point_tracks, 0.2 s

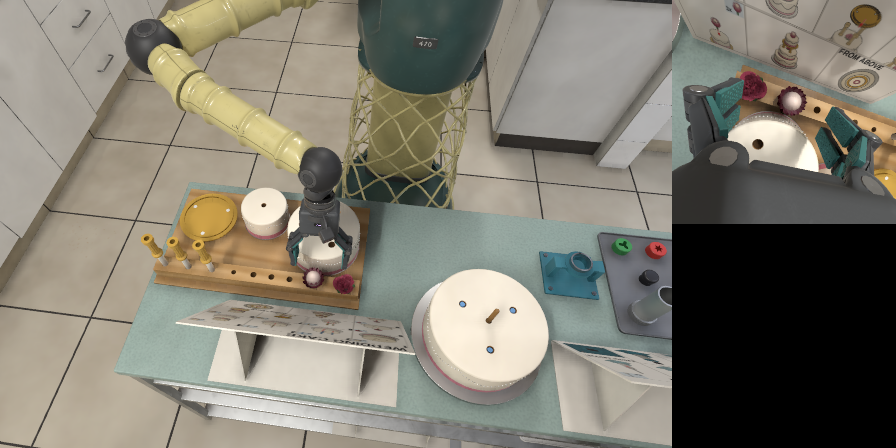R -36 78 964, -2 79 61, -100 -7 5, 100. Camera 991, -1 -54 -84
0: (318.9, 214.8, 0.890)
1: (345.4, 259.2, 0.961)
2: (292.5, 255.4, 0.966)

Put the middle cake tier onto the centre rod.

0: (318.5, 216.0, 0.894)
1: (345.0, 260.1, 0.965)
2: (292.3, 256.4, 0.971)
